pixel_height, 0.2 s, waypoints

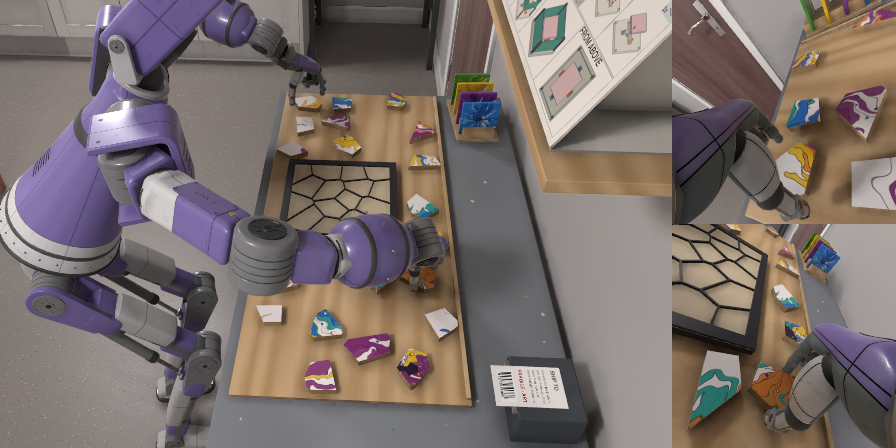R 172 961 857, 0 100 0, 39 0 92, 31, tips 15 15 124, 15 78 125, 6 43 73, -10 40 65. L -73 943 1487, 0 100 0, -84 0 -54, 54, tips 15 0 124, 15 -94 126, 6 -44 74, -10 -40 66. Base. Camera 986, 0 69 72, 100 0 0

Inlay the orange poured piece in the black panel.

R418273026500500500484t500511499i501489499m500500497r500500497 L307095043500500500499t499500500i500500500m500500500r500499500 B500500500
